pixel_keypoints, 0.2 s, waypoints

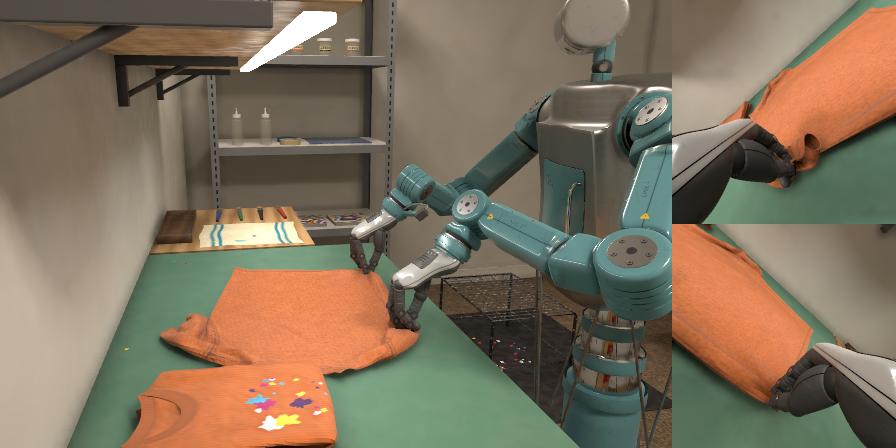R 71 102 1249, -2 97 24, -100 -1 -5, 0, tips 16 38 125, 22 50 126, 4 45 123. L 130 174 951, -5 97 23, 94 -4 35, 0, tips 16 -51 123, 20 -65 125, 5 -39 121. Base. Camera 414, 0 -97 -24

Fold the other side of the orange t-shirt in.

R532487499t504534483i497478489m501495496 L579545500579643499568645499t502475487i499519493m499501499 B500500500
